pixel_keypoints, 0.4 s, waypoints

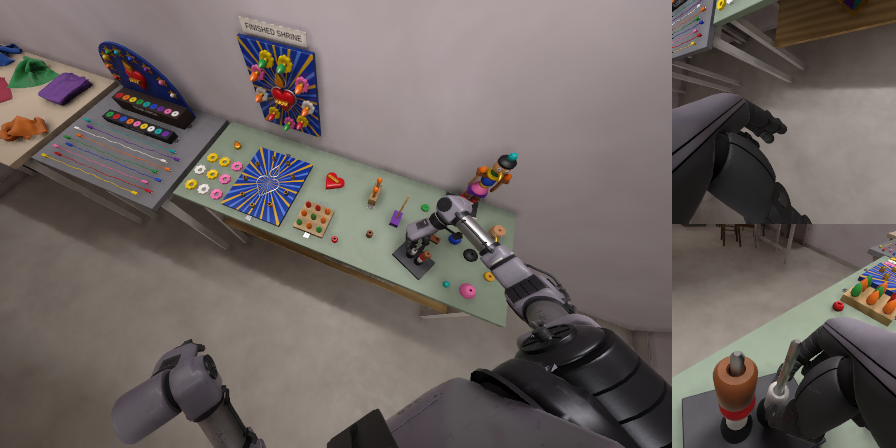R 297 100 859, 4 72 70, -100 2 4, 6, tips 15 32 124, 22 60 125, 5 45 63, -12 43 55, -28 40 50. L -345 371 559, -8 76 64, 42 61 -67, 96, tips 15 12 123, 26 -105 124, 5 -106 125, -16 -106 122, -40 -102 103. Base. Head -28 66. Camera 887, 0 -41 -91

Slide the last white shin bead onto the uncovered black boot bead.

R583505503580537502571537503t500499500i500501500m500500500r500500500l500500500 L344692500t500500500 B500500500
